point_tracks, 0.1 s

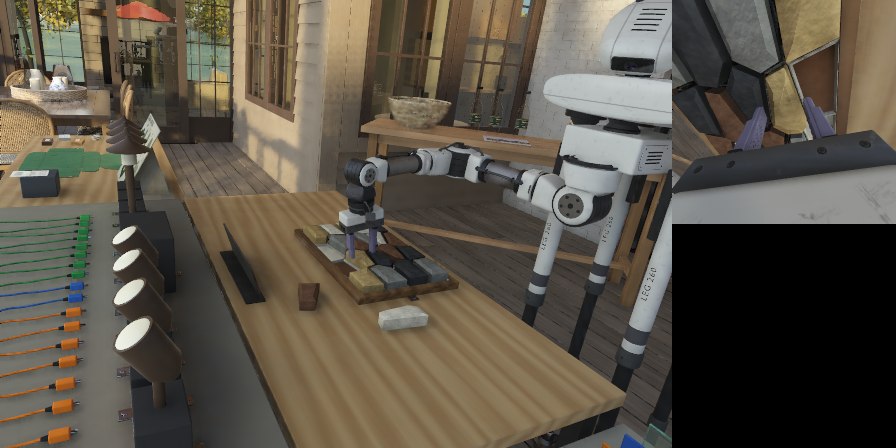R 71 72 1274, 4 90 43, -90 22 -37, 52. Base. Camera 564, 8 -93 -35
0: (360.3, 209.2, 1.223)
1: (372.7, 246.5, 1.288)
2: (349.3, 252.8, 1.261)
base: (0.000, 0.000, 0.000)

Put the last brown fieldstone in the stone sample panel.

0: (360.5, 208.4, 1.222)
1: (372.8, 245.8, 1.287)
2: (349.4, 252.1, 1.260)
